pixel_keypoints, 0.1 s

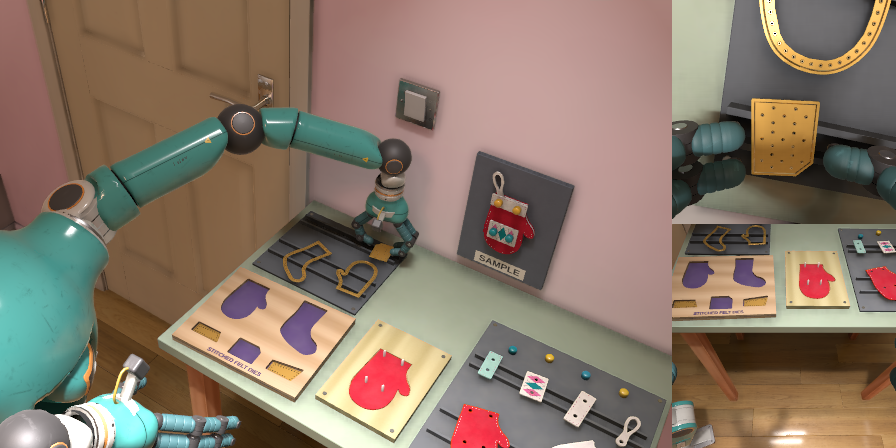R -195 229 913, 42 6 90, 85 32 -42, 126, tips 0 -75 146, 12 74 147, -12 74 147. L 99 51 1563, -5 77 63, -92 -28 27, 41, tips 0 30 130, 12 -29 131, -12 -29 131. Base. Camera 1053, 4 -77 -64

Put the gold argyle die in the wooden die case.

R278798500 L549474504533534503556545504t500500500i500500500m500500500 B500500500
